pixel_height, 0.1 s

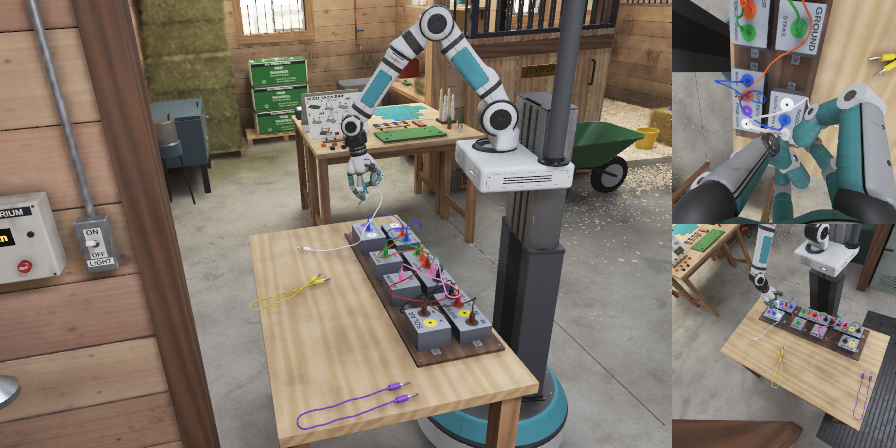R 79 658 1648, 18 98 -9, -81 20 55, 28, tips 0 28 99, 26 -8 109, 13 14 148, -14 14 148, -26 -8 108. Base. Camera 891, -2 42 91, 100 5 0

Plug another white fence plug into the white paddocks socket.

R369194229492515493485t500500500i500500500m495499498r505499499l500500500
